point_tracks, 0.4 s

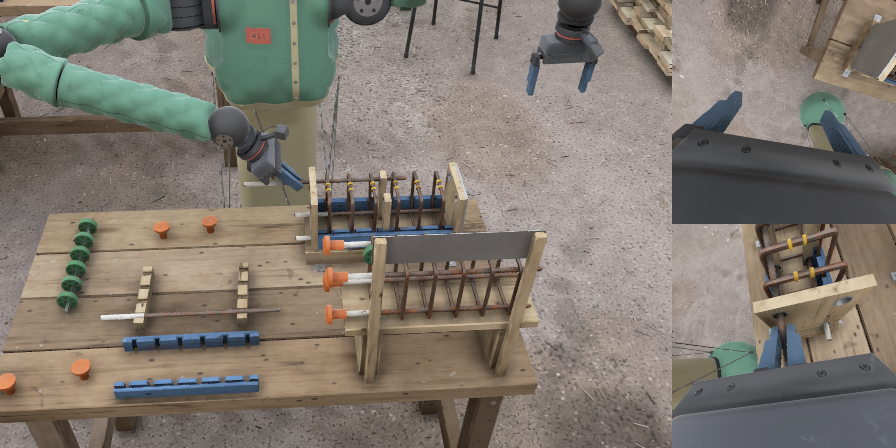R -88 -93 1579, 66 52 55, 7 67 -73, 9. L 491 -304 1562, -2 73 68, -99 7 -10, 110. Base. Camera 1154, 2 -74 -68
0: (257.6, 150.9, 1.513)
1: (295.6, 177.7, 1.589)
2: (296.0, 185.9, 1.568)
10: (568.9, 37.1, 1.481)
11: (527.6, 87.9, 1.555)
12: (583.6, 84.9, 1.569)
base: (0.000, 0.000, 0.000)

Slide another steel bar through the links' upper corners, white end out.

0: (259.5, 150.7, 1.513)
1: (297.3, 176.1, 1.593)
2: (297.9, 187.1, 1.564)
10: (568.5, 36.9, 1.480)
11: (527.2, 87.7, 1.555)
12: (583.3, 84.7, 1.568)
base: (0.000, 0.000, 0.001)
